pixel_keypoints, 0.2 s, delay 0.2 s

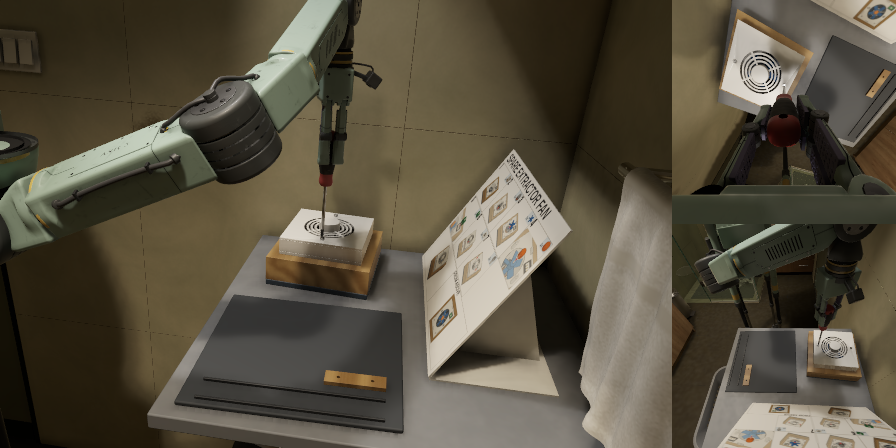R -14 -131 958, -7 92 39, 24 39 -89, 31. Base. Camera 522, 7 -92 -39

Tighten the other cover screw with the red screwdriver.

R494288501480388483502392518 B500500500
